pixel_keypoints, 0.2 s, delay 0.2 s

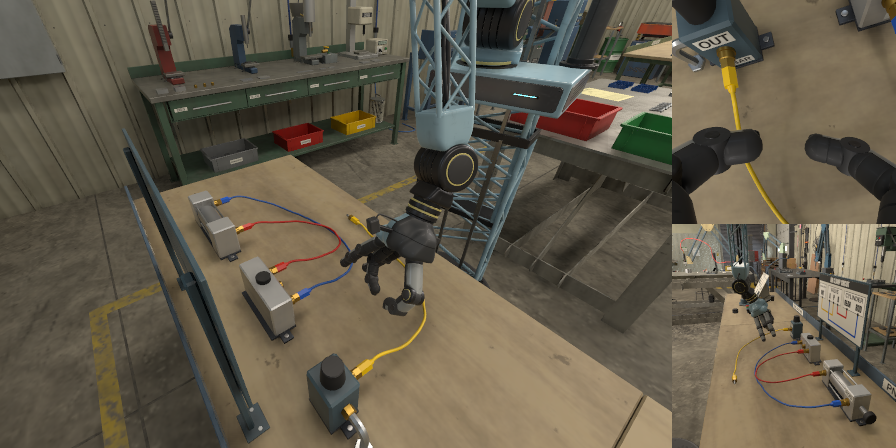R 86 147 603, -38 90 20, -36 -35 87, 33, tips 0 -29 158, 30 124 157, 0 27 160, -30 125 157. Base. Camera 1439, -1 -80 -60

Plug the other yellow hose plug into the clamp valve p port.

R559481624541564608534551616t500500500i500500500m500500500r500500500
